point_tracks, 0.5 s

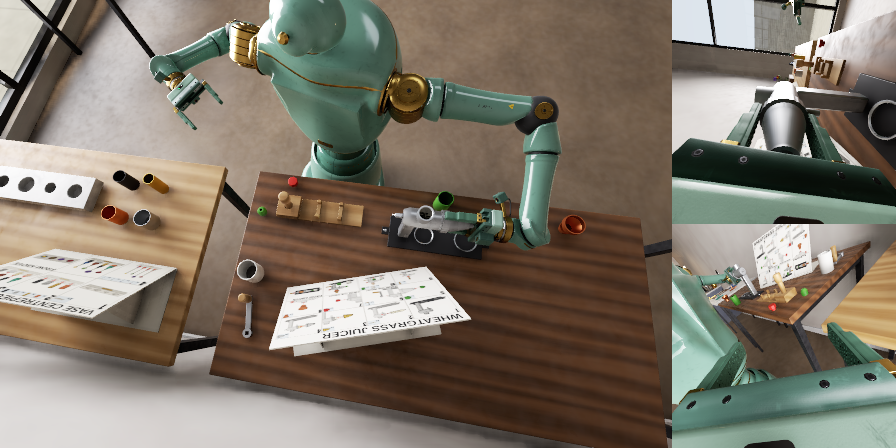R -427 -363 1024, 68 73 -7, -73 68 5, 110. L 286 -6 811, -99 -13 9, 3 41 91, 58. Base. Camera 949, -5 -29 -96
0: (181.0, 86.5, 1.032)
1: (218.8, 98.3, 1.021)
2: (190.7, 126.1, 1.027)
10: (493.0, 227.1, 0.800)
11: (441.0, 226.8, 0.847)
12: (449.7, 214.3, 0.776)
base: (0.000, 0.000, 0.000)

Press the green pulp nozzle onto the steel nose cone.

10: (492.9, 227.3, 0.800)
11: (440.3, 225.9, 0.857)
12: (450.4, 215.7, 0.767)
